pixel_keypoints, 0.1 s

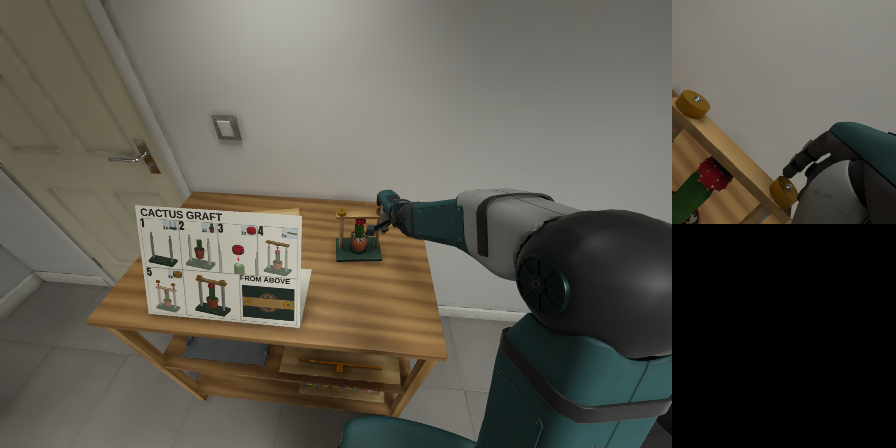R 134 -23 771, -3 42 91, -7 -91 42, 51, tips 15 2 124, 15 91 125, 6 43 74. Base. Head 14 43. Camera 674, 0 -73 -68

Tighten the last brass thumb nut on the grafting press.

R553454500546501502542473498t500503500i500497500m500500500 B500500500
